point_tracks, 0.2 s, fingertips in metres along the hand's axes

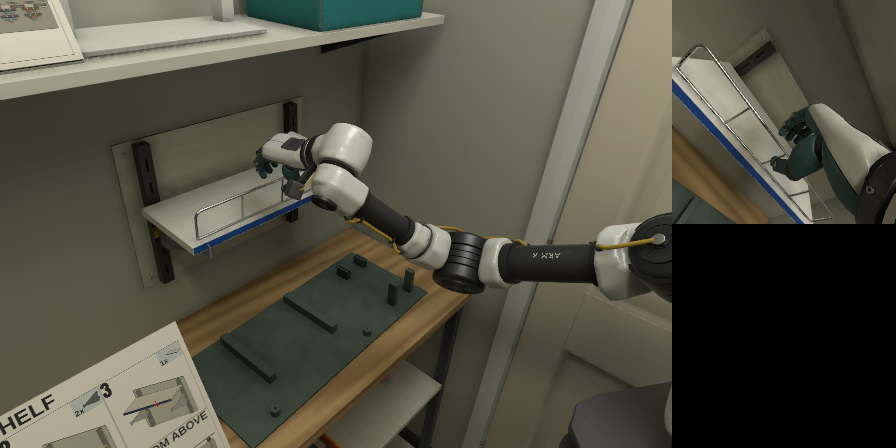R -119 -87 922, -23 44 87, -78 -62 11, 35, tips 15 22 124, 21 72 125, 4 72 125, -13 72 121, -27 75 109. Base. Camera 830, 4 -85 -53
0: (282.7, 143.0, 0.817)
1: (285.3, 187.3, 0.919)
2: (264.0, 170.1, 0.925)
3 thumb: (0.015, 0.022, 0.124)
4 index: (0.021, 0.072, 0.125)
5 middle: (0.004, 0.072, 0.125)
6 ring: (-0.013, 0.072, 0.121)
7 little: (-0.027, 0.075, 0.109)
base: (0.000, 0.000, 0.000)

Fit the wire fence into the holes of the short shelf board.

0: (290.3, 137.1, 0.788)
1: (292.6, 183.7, 0.889)
2: (270.2, 165.8, 0.896)
3 thumb: (0.016, 0.021, 0.124)
6 ring: (-0.013, 0.073, 0.121)
